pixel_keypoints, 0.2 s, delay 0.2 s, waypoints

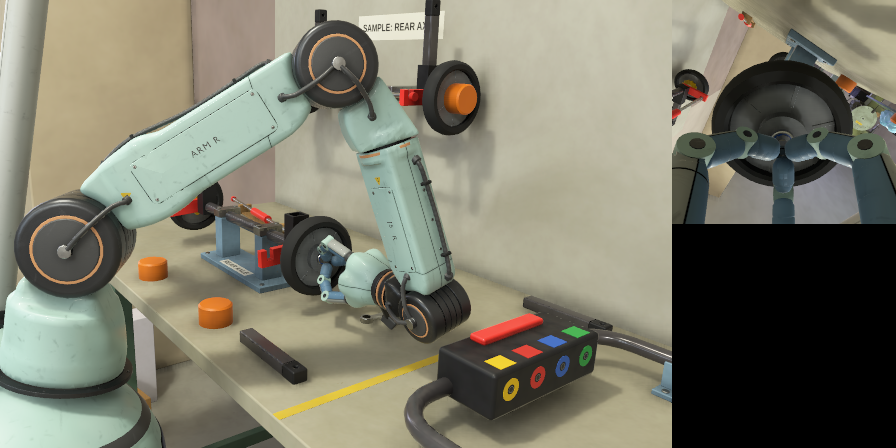R -15 62 1036, -60 -21 77, -80 15 -58, 7, tips 0 -13 132, 9 5 132, -11 6 132. Base. Camera 422, 2 -97 -25

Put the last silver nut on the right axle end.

R534583501498550505478556497t500493500i508505501m495503500 B500500500
